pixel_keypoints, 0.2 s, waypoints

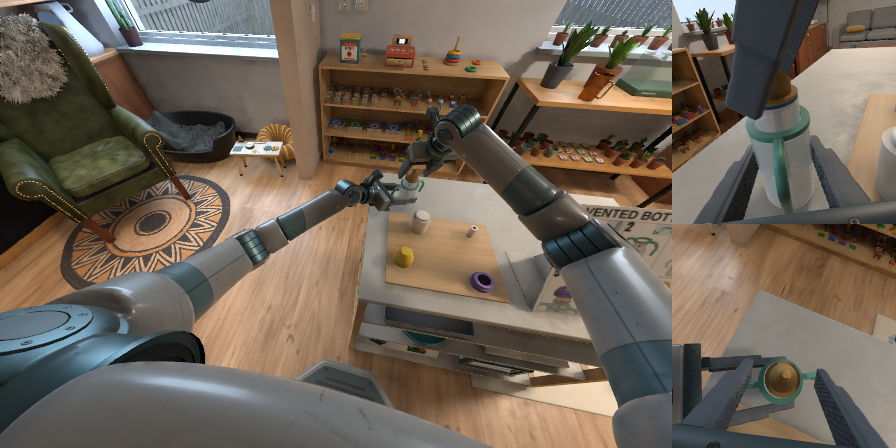R 258 -169 747, -3 17 98, 100 -8 4, 75. L 262 -111 821, 87 -6 49, 38 72 -58, 59. Base. Camera 622, 0 -63 -78

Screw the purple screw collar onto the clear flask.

R596383461564414467593411467 L545453500575463504565444496 B500500500
